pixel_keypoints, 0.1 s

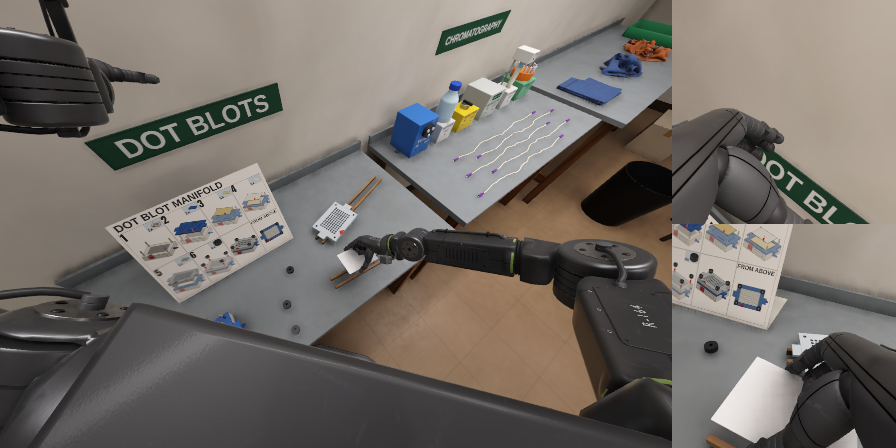R 56 108 683, -44 71 55, -54 -70 46, 47, tips 14 1 105, 13 83 106, 5 36 59, -8 35 52, -18 34 46. L -338 -229 355, 11 -49 86, 99 6 -9, 81, tips 13 10 103, 18 -89 104, 3 -90 105, -11 -90 102, -24 -88 86. Base. Camera 748, 0 -55 -83

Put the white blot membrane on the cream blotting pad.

R538510493523560498512541488t500504500i500497501m500500500r500500500l500500500 L188272501 B500500500
